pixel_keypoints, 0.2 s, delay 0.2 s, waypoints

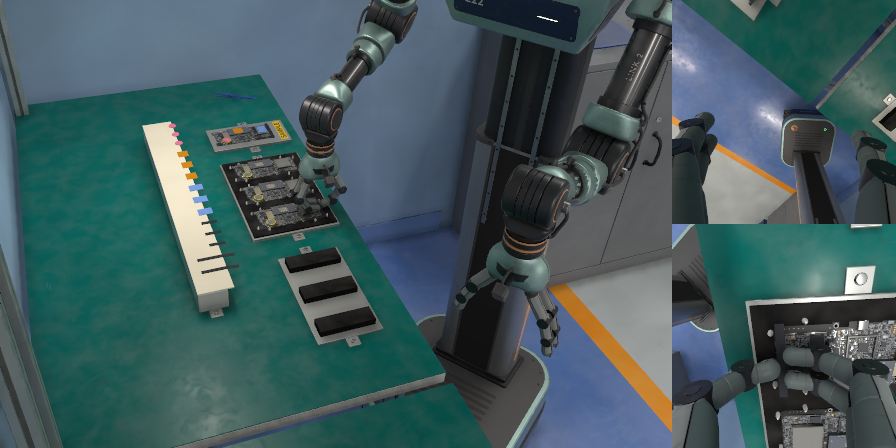R -39 -37 1662, -4 79 61, -94 18 -30, 2, tips 0 -12 130, 12 7 131, -12 8 130. L 255 148 1131, -4 79 62, -83 -37 43, 126, tips 0 75 145, 12 -74 147, -12 -74 147. Base. Camera 1004, 4 -79 -61

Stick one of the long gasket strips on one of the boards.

R483407500487473501476476500t500499500i500502500m500502500 L681554500623614500711675500 B500501500
